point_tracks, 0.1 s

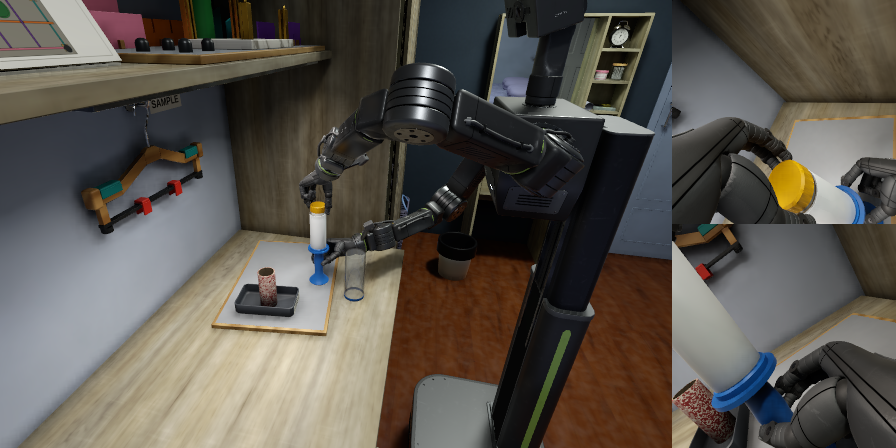R -47 101 1038, -60 57 -56, -78 -28 55, 18, tips 13 21 105, 20 52 105, 6 52 105, -9 36 47, -18 35 43. L -44 -45 958, 0 90 44, 68 32 -66, 49, tips 13 -9 105, 20 -70 106, 5 -70 106, -8 -34 53, -18 -32 49. Base. Camera 634, 1 -89 -45
0: (343.4, 233.9, 1.105)
1: (323.3, 261.5, 1.028)
2: (312.9, 256.8, 1.049)
3: (0.013, 0.021, 0.105)
4: (0.020, 0.052, 0.105)
5: (0.006, 0.052, 0.105)
6: (-0.009, 0.036, 0.047)
7: (-0.018, 0.035, 0.043)
10: (316.8, 160.3, 0.905)
11: (326.8, 209.5, 0.935)
12: (309.5, 201.8, 0.980)
13: (0.013, -0.009, 0.105)
14: (0.020, -0.070, 0.106)
15: (0.005, -0.070, 0.106)
16: (-0.008, -0.034, 0.053)
17: (-0.018, -0.032, 0.049)
base: (0.000, 0.000, 0.000)

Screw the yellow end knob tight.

0: (343.2, 234.3, 1.106)
1: (321.1, 261.0, 1.032)
2: (314.8, 258.2, 1.045)
3: (0.013, 0.050, 0.094)
4: (0.017, 0.036, 0.099)
5: (0.004, 0.040, 0.100)
7: (-0.018, 0.035, 0.042)
10: (316.0, 159.9, 0.904)
11: (329.8, 206.6, 0.949)
12: (304.6, 203.4, 0.967)
13: (0.014, -0.008, 0.105)
16: (-0.008, -0.034, 0.054)
